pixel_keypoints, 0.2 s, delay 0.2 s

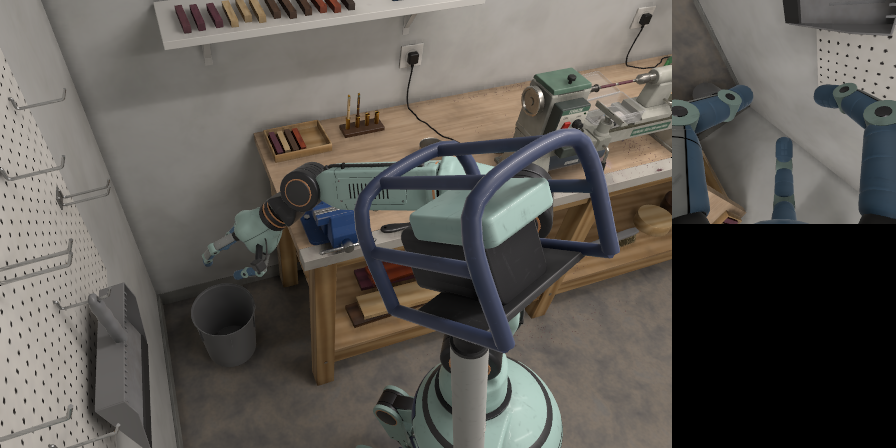R -219 70 1041, -67 54 51, -67 -73 -12, 60, tips 0 -39 146, 33 19 146, -33 19 146. Camera 1935, 1 -69 -72

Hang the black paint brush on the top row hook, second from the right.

R441456564427529560405491580t500500500i500500500m500500499
